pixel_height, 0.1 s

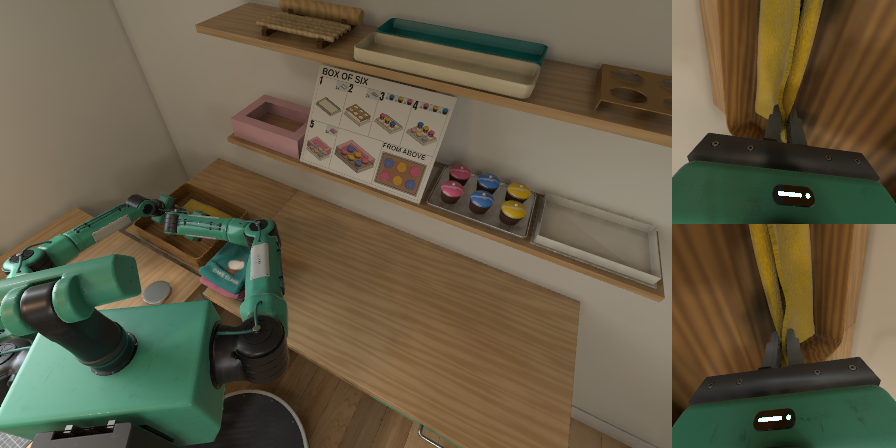R -503 1040 903, 31 76 57, 36 -65 67, 9. L -659 1038 990, 31 76 57, -36 65 -67, 9. Base. Camera 1091, 0 75 66, 100 0 0

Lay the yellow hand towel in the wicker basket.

R212229045501500499496 L180213046501500499496 B500500500
